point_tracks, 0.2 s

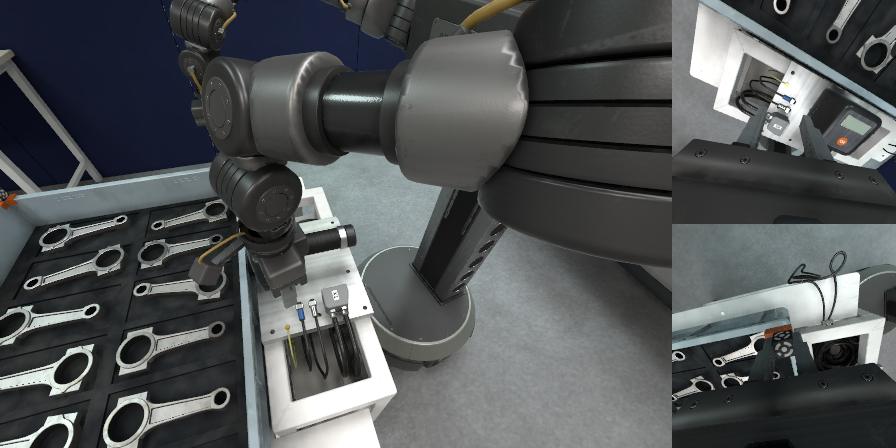R -303 -223 784, -1 67 74, 96 -20 19, 25. L -85 99 448, -1 67 75, -49 -65 57, 47. Base. Camera 632, 1 -67 -75
0: (213.5, 100.7, 0.695)
1: (218.6, 144.4, 0.780)
2: (235.1, 142.1, 0.788)
10: (269.3, 237.9, 0.358)
11: (273.9, 269.2, 0.467)
12: (290.0, 301.8, 0.428)
base: (0.000, 0.000, 0.000)

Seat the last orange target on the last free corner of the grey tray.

0: (215.3, 106.4, 0.706)
1: (224.6, 148.2, 0.794)
2: (231.9, 147.2, 0.797)
10: (269.4, 238.0, 0.358)
11: (274.0, 269.3, 0.467)
12: (290.1, 302.0, 0.428)
base: (0.000, 0.000, 0.001)
